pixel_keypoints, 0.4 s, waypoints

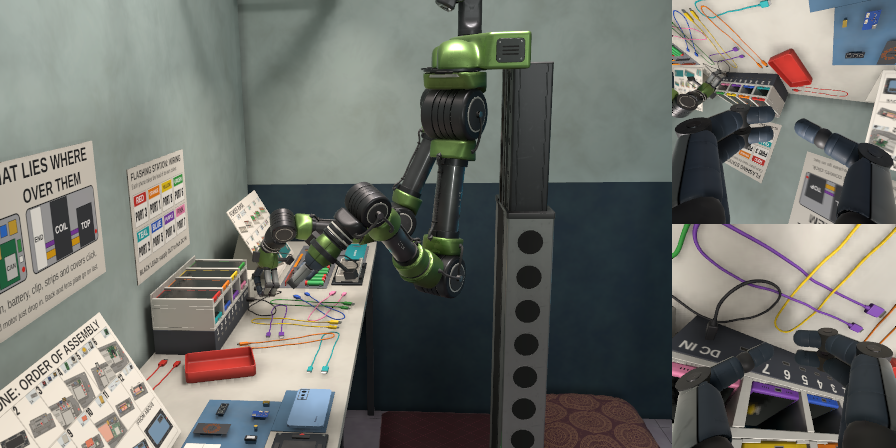R -220 215 2024, -14 99 8, 52 14 -84, 19, tips 0 -19 130, 12 18 130, -12 18 131. L -81 119 1460, -49 56 67, -49 46 -74, 20, tips 0 19 129, 12 -17 130, -12 -17 130. Base. Camera 735, -3 -97 -23

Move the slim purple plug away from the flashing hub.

R432563461422623454438627463t500500500i500500500m500500500 L489536500456589498468573502t500499500i500500500m500500500 B500500500
